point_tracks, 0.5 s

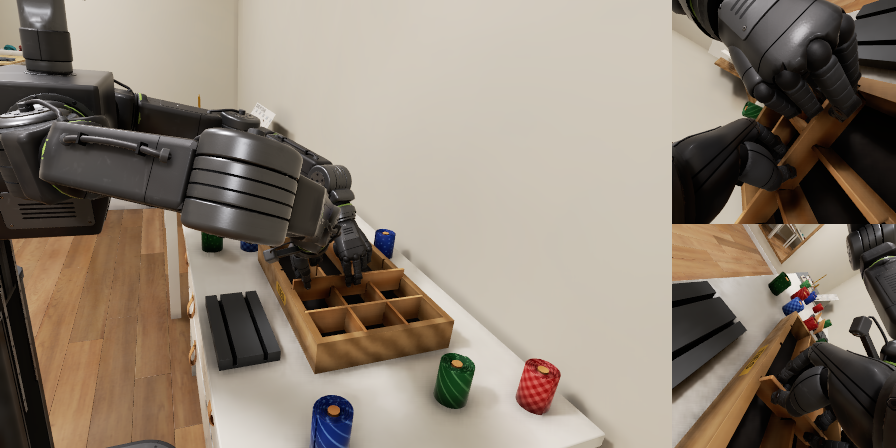R -59 111 846, 12 87 47, -35 -41 85, 0, tips 12 31 104, 20 43 105, 5 43 105, -9 35 47, -18 35 42. L 29 111 881, 13 88 46, -33 -40 86, 0, tips 13 -33 104, 20 -45 106, 5 -45 105, -8 -36 47, -18 -35 42. Base. Camera 488, 9 -93 -36
0: (294.1, 226.2, 0.789)
1: (306.1, 283.2, 0.837)
2: (303.1, 277.9, 0.854)
3: (0.012, 0.031, 0.104)
4: (0.020, 0.043, 0.105)
5: (0.005, 0.043, 0.105)
6: (-0.009, 0.035, 0.047)
7: (-0.018, 0.035, 0.042)
10: (342.3, 225.8, 0.826)
11: (347.8, 275.8, 0.889)
12: (351.3, 280.9, 0.872)
13: (0.013, -0.033, 0.104)
14: (0.020, -0.045, 0.106)
15: (0.005, -0.045, 0.105)
16: (-0.008, -0.036, 0.047)
17: (-0.018, -0.035, 0.042)
base: (0.000, 0.000, 0.000)

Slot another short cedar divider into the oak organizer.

0: (292.8, 236.0, 0.796)
1: (305.1, 292.2, 0.844)
2: (302.1, 286.6, 0.861)
3: (0.019, 0.069, 0.078)
4: (0.014, 0.022, 0.094)
5: (0.003, 0.024, 0.092)
10: (341.2, 235.3, 0.832)
11: (346.6, 284.2, 0.896)
12: (350.1, 289.4, 0.879)
13: (0.018, -0.070, 0.080)
14: (0.014, -0.021, 0.092)
15: (0.004, -0.026, 0.093)
